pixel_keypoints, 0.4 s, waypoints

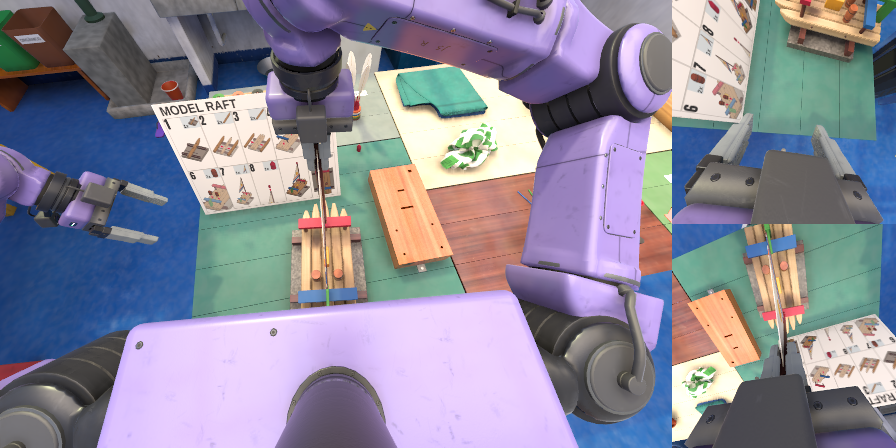R -29 -103 354, 0 42 91, -100 5 -2, 10. L -396 -11 487, 55 30 78, 10 90 -42, 84. Base. Head -5 65. Camera 622, 0 -42 -91

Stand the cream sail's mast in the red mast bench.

R476313577489413551477413552 L239459501 B500500500
